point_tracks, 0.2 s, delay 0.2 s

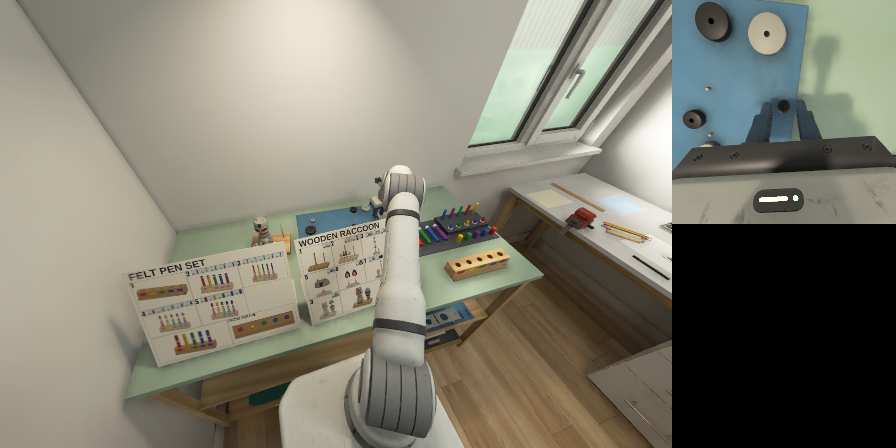R 205 -50 1098, -10 56 82, 91 -28 30, 29. Base. Camera 755, 0 -73 -68
0: (383.5, 196.7, 0.999)
1: (372.5, 214.1, 1.091)
2: (381.1, 211.4, 1.105)
base: (0.000, 0.000, 0.000)

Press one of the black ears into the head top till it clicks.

0: (382.9, 200.4, 1.012)
1: (372.0, 217.2, 1.104)
2: (380.5, 214.6, 1.118)
